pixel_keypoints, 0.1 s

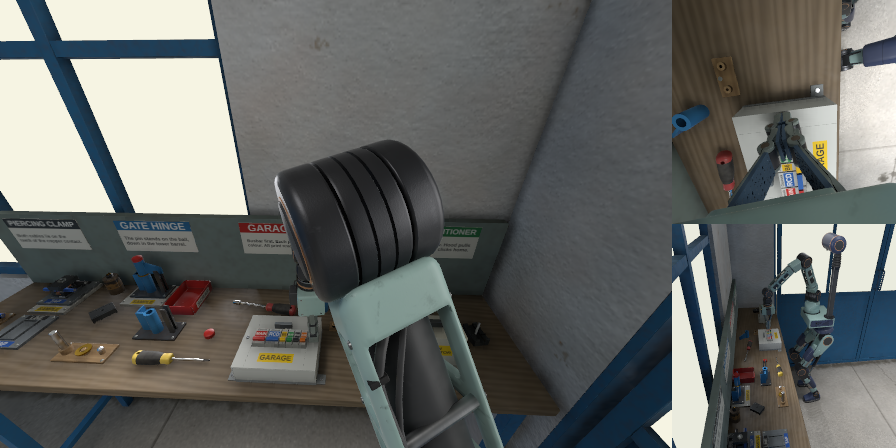R -60 296 641, -1 89 46, 9 46 -88, 0. Base. Camera 1505, 0 -89 -46

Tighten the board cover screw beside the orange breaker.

R475617504479662503475670505 B500500500
